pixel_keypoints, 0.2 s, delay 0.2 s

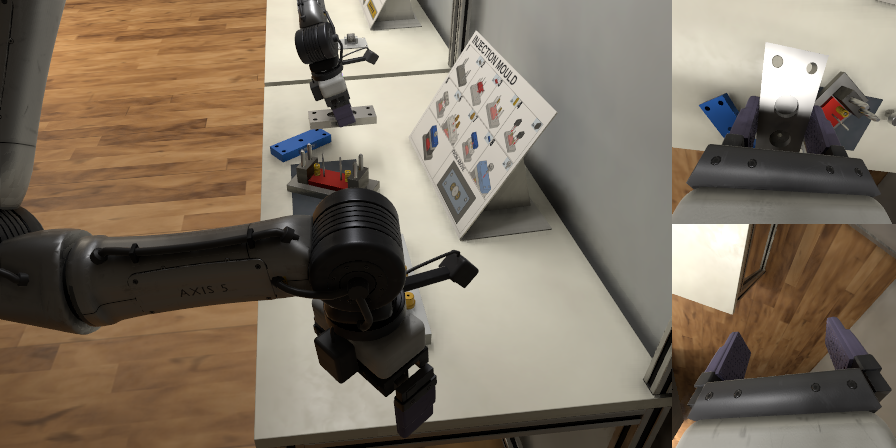R 39 152 558, 13 76 63, 63 43 -65, 94. L 18 -252 1306, 34 72 61, 11 61 -78, 56. Base. Camera 738, -4 -79 -61

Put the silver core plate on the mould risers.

R526606500 L481269462497356459503335454 B500500500
